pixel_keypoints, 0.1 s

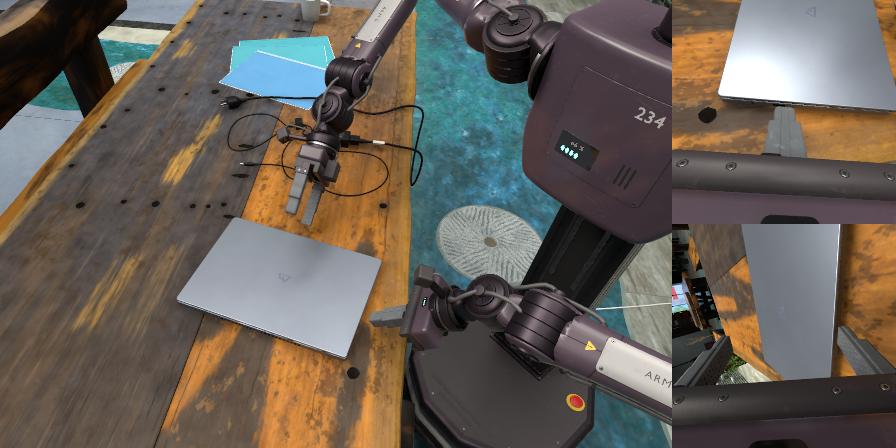R -68 -20 893, -29 95 -11, 17 17 97, 110. L 72 162 798, -74 24 63, 34 -68 65, 0. Camera 728, 2 -68 -73

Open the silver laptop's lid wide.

R481407507 L602627500
